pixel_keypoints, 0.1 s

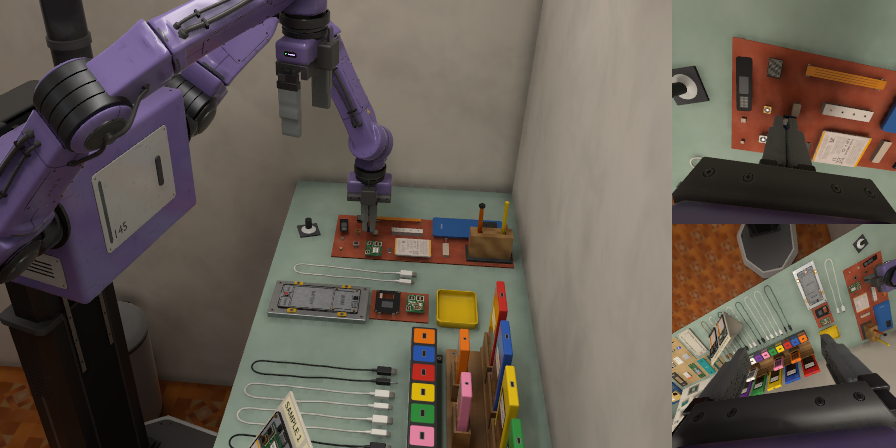R -43 -165 1065, 0 83 56, 39 -52 76, 94. L 74 0 1623, 1 83 56, 99 5 -9, 6. Base. Camera 955, 0 -83 -56

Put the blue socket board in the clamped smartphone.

R468216499454358499486312499 L515447469522517470507516471 B500500500
